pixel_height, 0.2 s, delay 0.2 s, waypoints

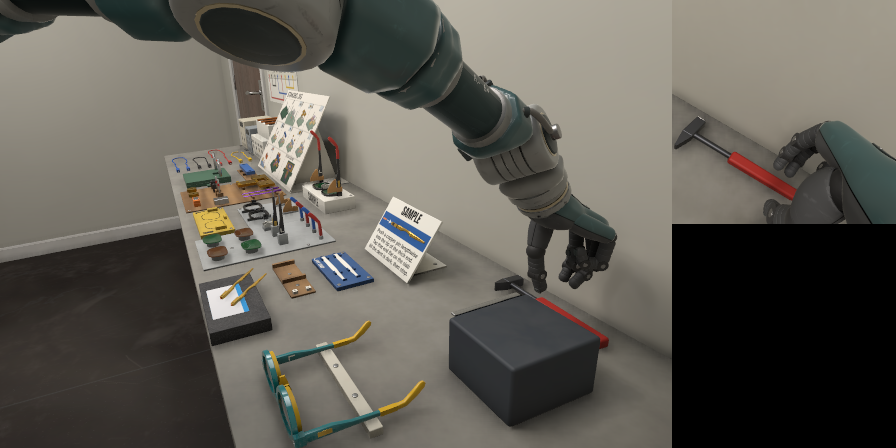R 269 301 541, -3 100 6, 95 1 33, 31, tips 15 24 124, 23 70 126, 6 70 125, -10 41 66, -22 39 60. Base. Camera 382, -3 35 94, 100 7 0

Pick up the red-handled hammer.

R555284060500500500495t500504499i500497499m500499500r500500500l500501500 B500501500
